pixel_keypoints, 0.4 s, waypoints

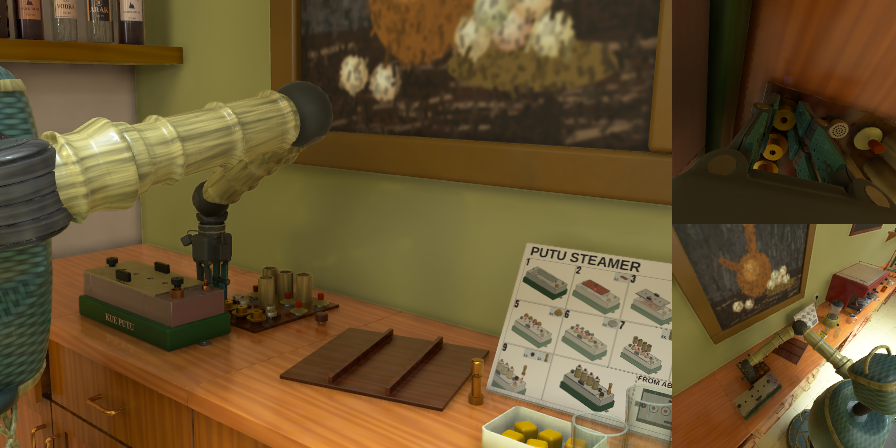R -291 168 1750, -2 98 18, 68 -12 73, 23. Base. Camera 536, 1 -98 -19

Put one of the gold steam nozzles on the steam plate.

R362468489357545491370541488 B500500500
